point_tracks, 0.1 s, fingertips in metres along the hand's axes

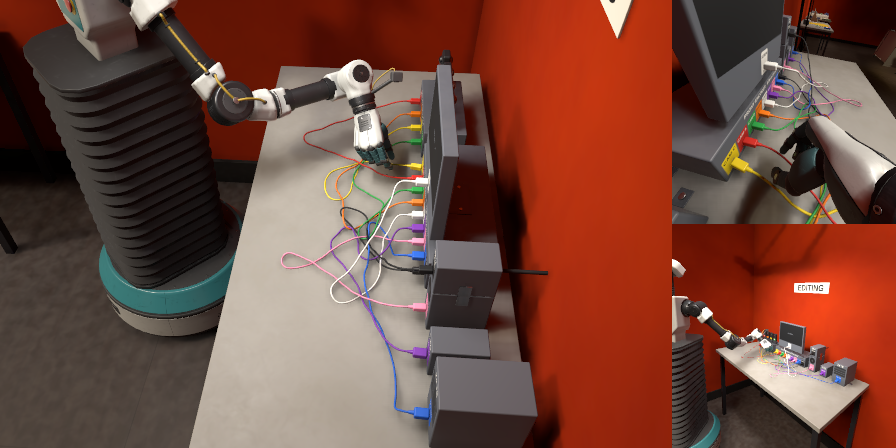R 135 -159 1551, 47 65 59, -17 73 -67, 12, tips 15 28 123, 15 66 125, 6 43 74, -10 40 66, -22 39 59. Base. Camera 1089, 0 -68 -73
0: (368.0, 123.9, 1.480)
1: (389.8, 155.5, 1.562)
2: (388.4, 163.8, 1.541)
3 thumb: (0.015, 0.028, 0.123)
4 index: (0.015, 0.066, 0.125)
5 middle: (0.006, 0.043, 0.074)
6 ring: (-0.010, 0.040, 0.066)
7 little: (-0.022, 0.039, 0.059)
base: (0.000, 0.000, 0.000)

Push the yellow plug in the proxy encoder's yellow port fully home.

0: (378.6, 126.2, 1.500)
1: (402.9, 156.1, 1.578)
2: (401.7, 165.0, 1.555)
3 thumb: (0.015, 0.025, 0.124)
4 index: (0.015, 0.068, 0.126)
6 ring: (-0.010, 0.040, 0.067)
7 little: (-0.021, 0.039, 0.059)
